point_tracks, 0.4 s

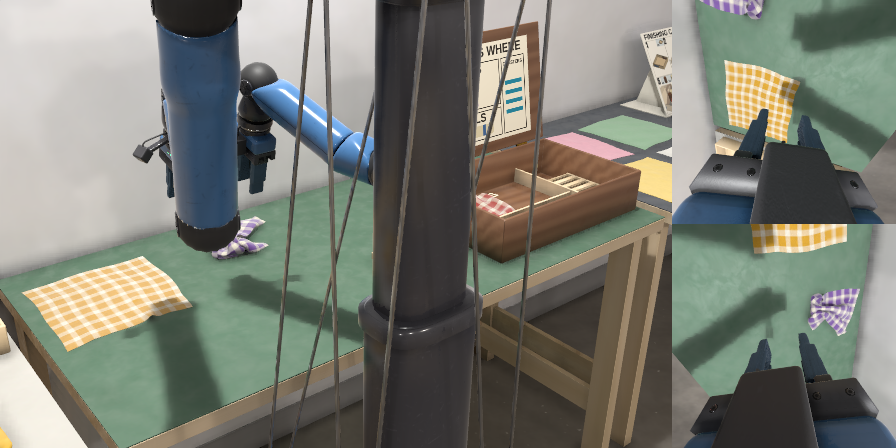R -176 -89 1679, -13 80 59, -57 -55 61, 41. L -302 -51 1599, -13 80 59, 57 55 -62, 44. Base. Camera 1678, -1 -91 -42
0: (253.1, 128.8, 1.608)
1: (256.5, 187.4, 1.660)
2: (241.3, 171.9, 1.698)
10: (181.1, 144.2, 1.529)
11: (187.5, 205.7, 1.580)
12: (172.6, 188.3, 1.619)
base: (0.000, 0.000, 0.000)

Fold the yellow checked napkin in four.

0: (252.8, 128.8, 1.608)
1: (256.3, 187.5, 1.660)
2: (241.1, 171.9, 1.698)
10: (180.7, 144.3, 1.528)
11: (187.1, 205.8, 1.579)
12: (172.2, 188.4, 1.619)
base: (0.000, 0.018, 0.000)
